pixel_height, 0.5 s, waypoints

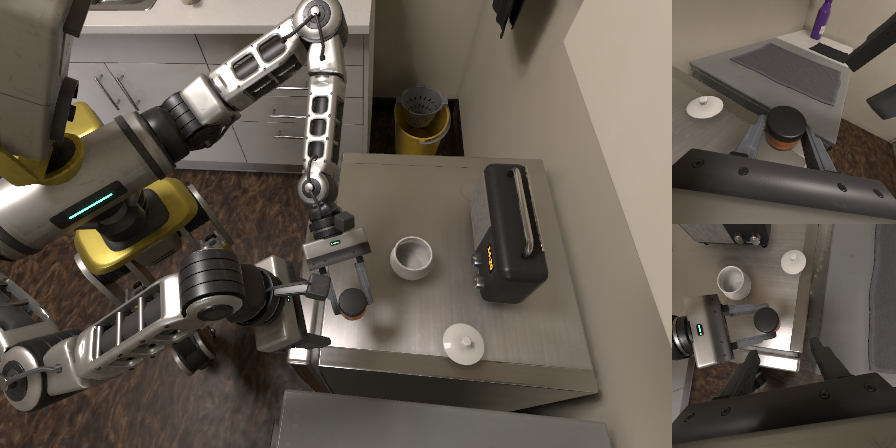R -64 539 164, 42 90 11, 24 0 -97, 70. L -9 619 210, 27 43 -86, -96 0 -29, 48. Camera 748, -5 86 51, 100 6 0

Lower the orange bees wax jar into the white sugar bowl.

R329313199500501501500 L338320132499507500492
